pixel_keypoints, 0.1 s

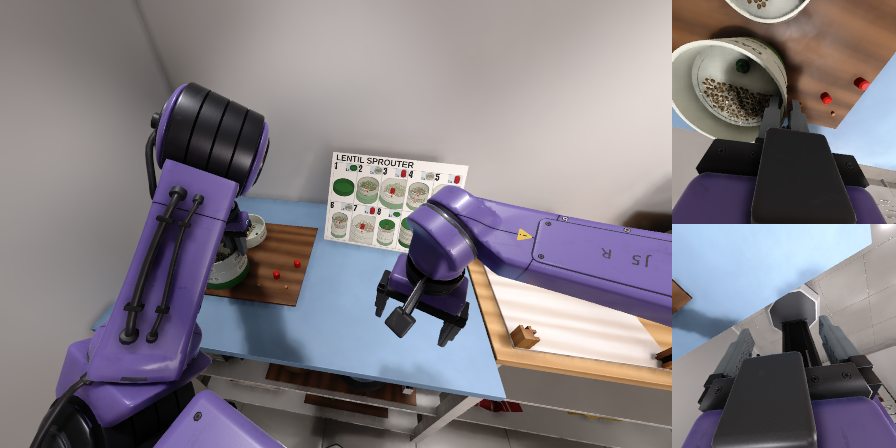R 125 160 410, 0 75 67, 88 31 -35, 94. L -273 71 695, 0 74 67, 100 3 -3, 16. Base. Camera 631, 0 -75 -67

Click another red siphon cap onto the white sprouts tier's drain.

R592577500 L389485494 B500500500
